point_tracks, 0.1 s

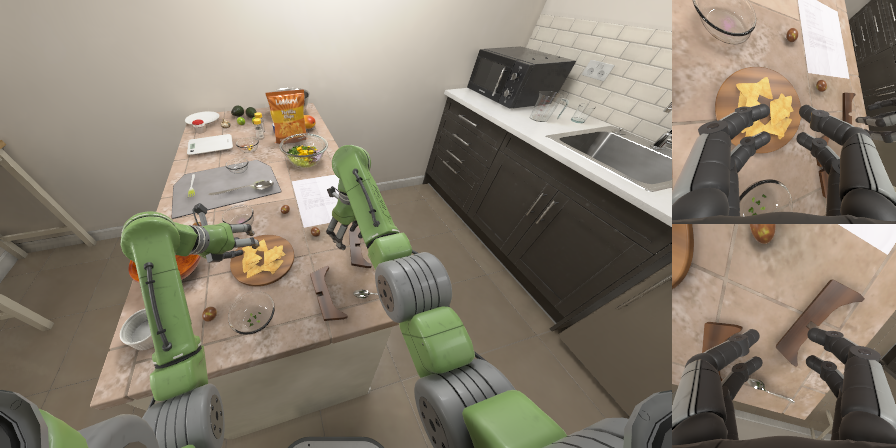R 36 38 759, 0 71 70, 76 -45 46, 53, tips 18 -35 146, 18 35 147, -18 35 147, -18 -35 147. L -246 51 676, 30 11 95, 89 -39 -24, 32, tips 18 24 147, 18 -24 146, -18 -24 146, -18 24 146. Base. Head 0 45. Camera 653, 0 -71 -71
0: (348.6, 205.6, 0.674)
1: (337.9, 241.7, 0.742)
2: (355.9, 230.1, 0.776)
3: (0.018, -0.035, 0.146)
4: (0.018, 0.035, 0.147)
5: (-0.018, 0.035, 0.147)
6: (-0.018, -0.035, 0.147)
10: (208.8, 239.9, 0.562)
11: (251.3, 238.3, 0.669)
12: (235.7, 245.5, 0.682)
13: (0.018, 0.024, 0.147)
14: (0.018, -0.024, 0.146)
15: (-0.018, -0.024, 0.146)
16: (-0.018, 0.024, 0.146)
base: (0.000, 0.000, 0.000)
head: (0.000, 0.780)

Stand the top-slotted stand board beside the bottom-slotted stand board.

0: (354.0, 209.9, 0.684)
1: (340.6, 242.3, 0.760)
2: (362.9, 236.2, 0.778)
10: (208.8, 239.9, 0.562)
11: (251.3, 238.3, 0.670)
12: (235.7, 245.5, 0.682)
14: (0.018, -0.024, 0.147)
15: (-0.018, -0.024, 0.147)
16: (-0.018, 0.024, 0.147)
